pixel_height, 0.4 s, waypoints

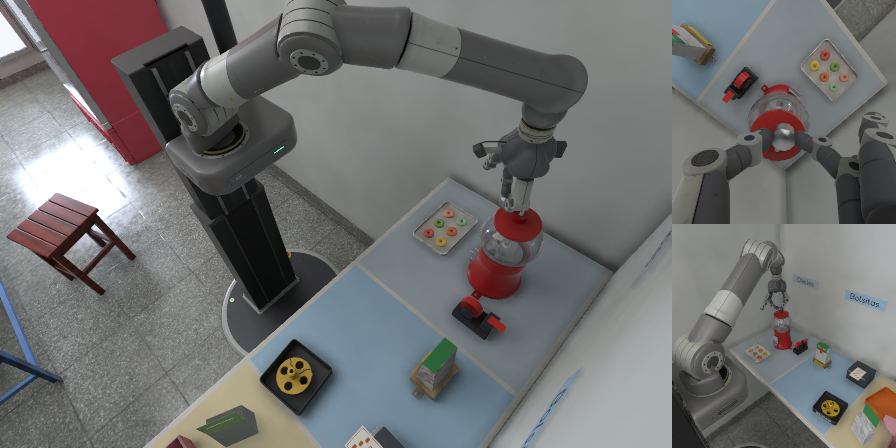R 316 674 567, -1 100 0, 10 0 100, 23, tips 0 -25 175, 30 101 175, 0 21 177, -30 99 175. Base. Camera 1012, -8 79 61, 100 10 0

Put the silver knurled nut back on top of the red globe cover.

R526198337499457500485t500519492i500506495m500471487r500500500
